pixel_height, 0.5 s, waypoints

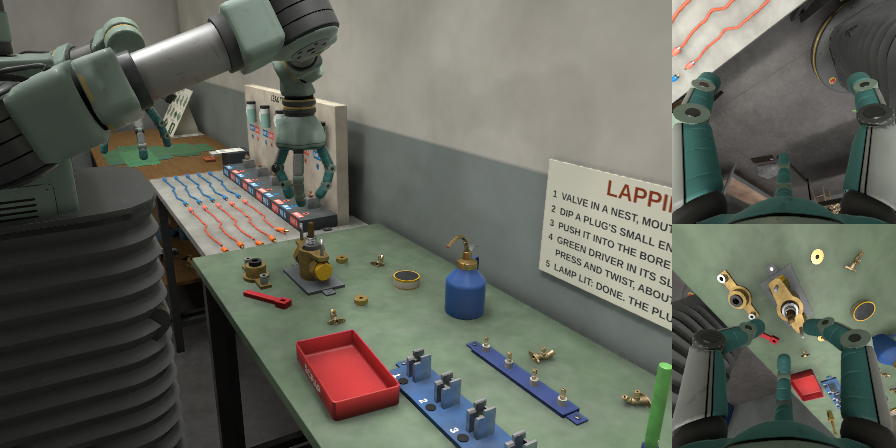R -69 292 1032, 0 100 0, 83 0 -56, 50, tips 0 -33 147, 29 16 146, -28 16 147. L -462 246 1295, 0 100 0, 43 0 -90, 142, tips 0 82 147, 71 -41 147, -71 -41 147. Base. Camera 468, -1 32 95, 100 3 0

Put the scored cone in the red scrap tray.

R309212139500500500499t500500500i501501501m500500500 L137147221500500500500 B500500500
